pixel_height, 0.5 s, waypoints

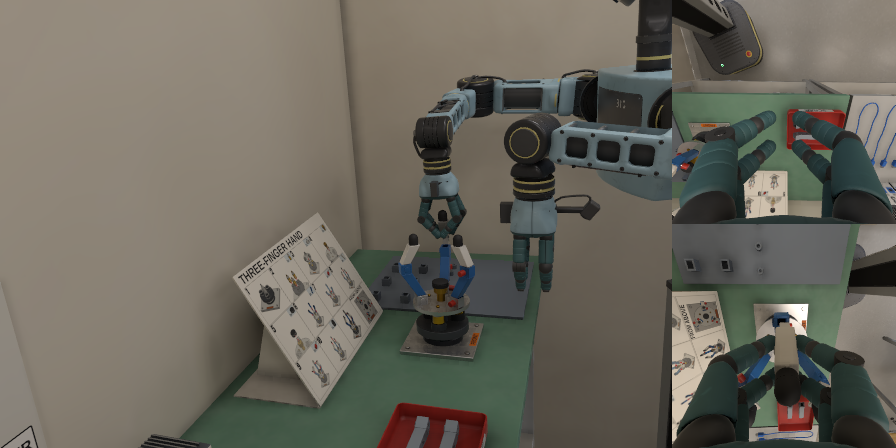R 195 430 1272, 3 100 -3, 94 -4 -35, 14, tips 19 -14 130, 19 17 131, -19 5 127, -19 -7 127. L 273 387 876, 0 100 1, -36 1 -93, 16, tips 19 16 131, 19 -16 131, -19 -17 131, -19 17 131. Base. Camera 674, -3 29 96, 100 10 0

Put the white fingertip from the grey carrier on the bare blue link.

R441230244500500500486t500513495i500479491m500491496r500509496 L537281290499500500500t500500500i500500500m500501500r500501500 B500500500
